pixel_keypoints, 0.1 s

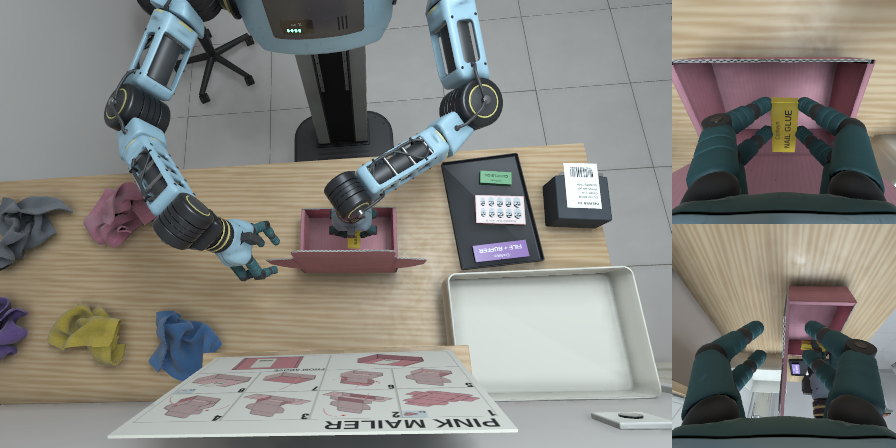R -142 64 792, 42 31 85, 2 -94 33, 42, tips 19 -29 131, 19 29 131, -19 29 131, -19 -29 131. L 42 6 916, 9 26 96, 100 -1 -9, 24, tips 19 21 130, 19 -19 131, -19 -20 131, -19 20 131. Base. Camera 1793, -9 -27 -96

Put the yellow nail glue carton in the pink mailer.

R390521500428570499430522501t500500500i500500501m500500500r500500500 L493486505504507505492508503t500487496i500521491m500521491r500479492 B500500500
